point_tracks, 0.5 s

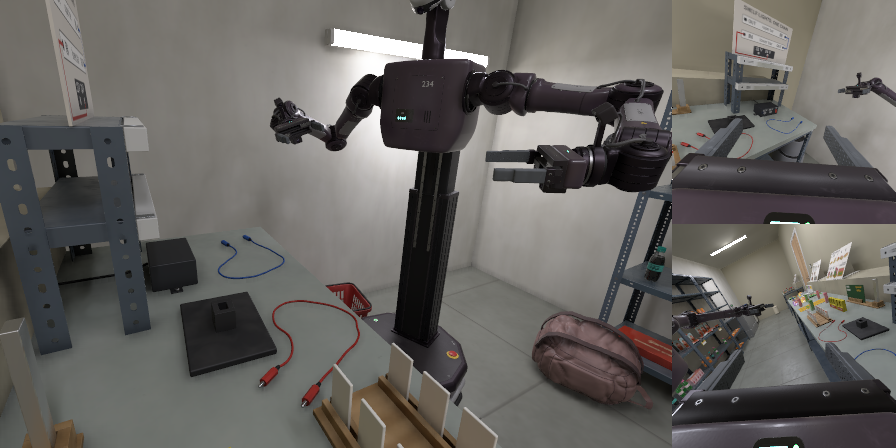R -98 -279 1069, 46 36 -81, -86 40 -32, 110. L 286 -106 615, -96 -6 27, 27 -42 87, 110. Base. Camera 374, 4 -95 -31
0: (289.5, 127.6, 1.166)
1: (321.7, 126.3, 1.089)
2: (284.4, 139.6, 1.048)
10: (572.8, 164.8, 0.583)
11: (491.2, 154.9, 0.672)
12: (500.8, 174.6, 0.559)
base: (0.000, 0.000, 0.000)

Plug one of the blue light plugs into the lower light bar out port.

0: (288.6, 128.0, 1.165)
1: (320.8, 126.7, 1.088)
2: (283.4, 140.1, 1.047)
10: (571.7, 165.5, 0.581)
11: (490.0, 155.6, 0.670)
12: (499.4, 175.5, 0.558)
base: (0.053, -0.013, -0.214)
